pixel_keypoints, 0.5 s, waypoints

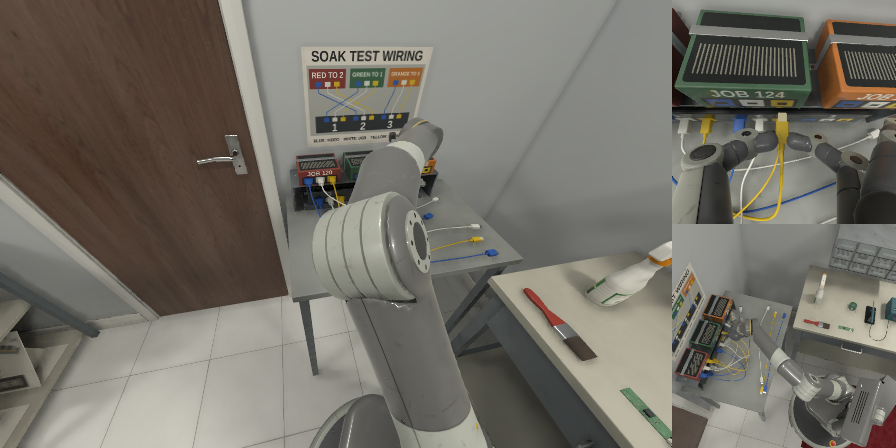R 177 -155 799, -6 14 99, 99 -12 8, 9, tips 0 -19 158, 30 125 157, 0 13 160, -30 127 155. Base. Head 17 41. Camera 558, 1 -74 -67

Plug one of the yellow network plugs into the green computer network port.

R557410518544430516549429515t500518489i500501499m500471480r500500500 B500500500
